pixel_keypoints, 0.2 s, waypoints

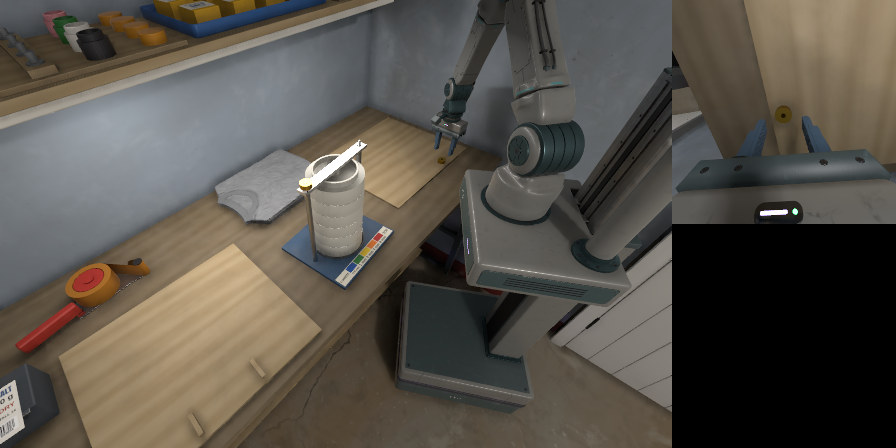R 406 -283 1168, 3 70 71, -67 -51 54, 50. Base. Camera 736, -3 -69 -73

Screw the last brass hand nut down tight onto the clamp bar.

R613347509614396509598386509 B500500500
